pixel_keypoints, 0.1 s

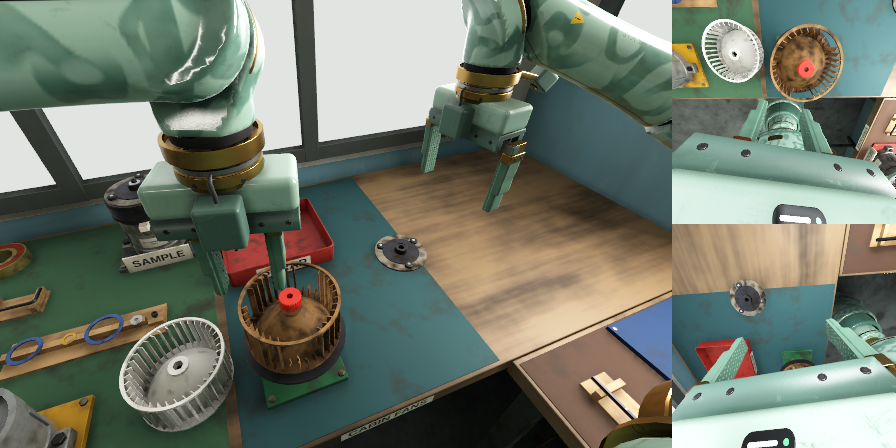R 176 -62 456, 0 78 63, 50 54 -67, 110. L -85 53 313, 0 78 62, 99 -8 9, 46. Base. Camera 1340, 0 -78 -63

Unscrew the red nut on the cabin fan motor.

R643307501589407501657468501 L417431626465573587406570612 B500500500
